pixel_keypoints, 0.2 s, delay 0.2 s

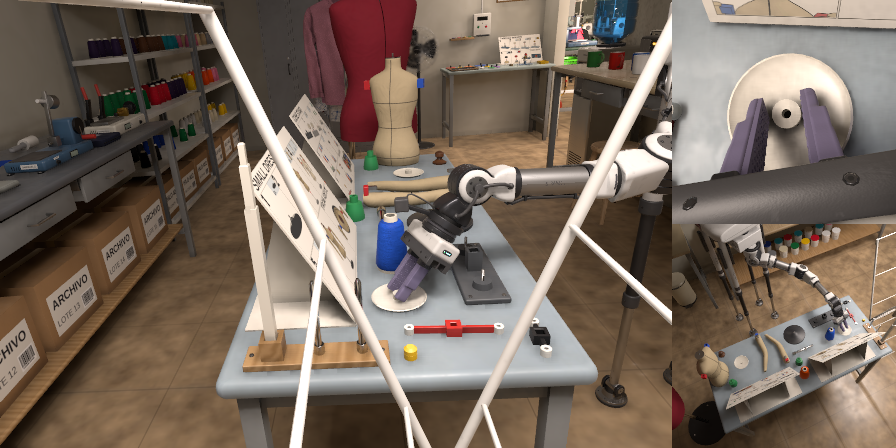R 113 117 859, -53 83 17, -26 -35 90, 26. Base. Camera 467, -8 -92 -38

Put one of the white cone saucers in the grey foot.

R599509498563596512560588484
